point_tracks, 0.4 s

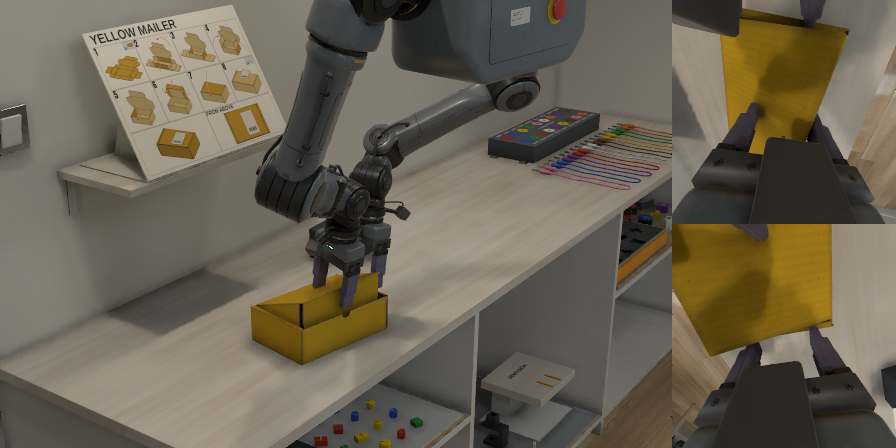R 55 110 2212, -8 96 28, -68 -25 69, 70. L -6 131 2102, -13 87 48, 67 43 -61, 69. Base. Camera 969, -1 -94 -35
0: (366.7, 220.6, 2.179)
1: (376.9, 282.2, 2.181)
2: (346.7, 269.8, 2.243)
10: (339.7, 237.0, 2.045)
11: (347.2, 300.1, 2.075)
12: (317.0, 278.9, 2.129)
base: (0.000, 0.000, 0.000)

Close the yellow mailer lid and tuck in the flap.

0: (368.1, 225.8, 2.178)
1: (378.8, 287.4, 2.181)
2: (348.7, 274.7, 2.243)
10: (351.7, 255.5, 2.029)
11: (355.4, 317.2, 2.066)
12: (328.2, 295.8, 2.114)
